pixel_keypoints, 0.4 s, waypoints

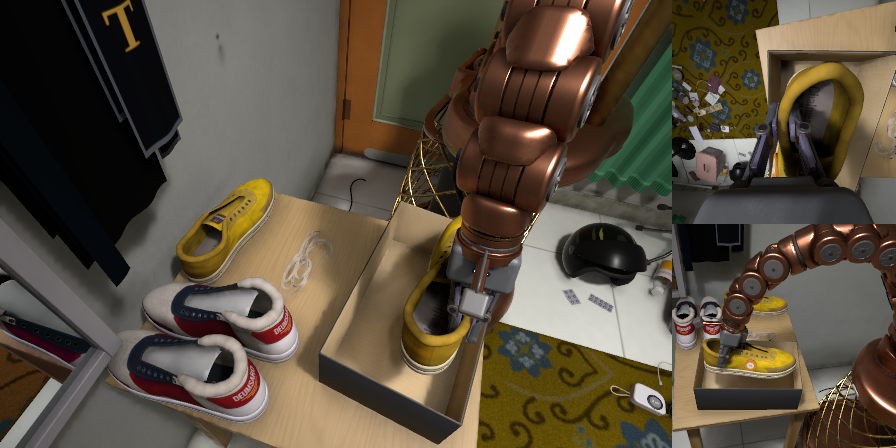R 166 132 494, -2 84 54, -92 -22 32, 11. Camera 677, 3 -64 -77

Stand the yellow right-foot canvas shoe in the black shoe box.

R634608637625701625610694617
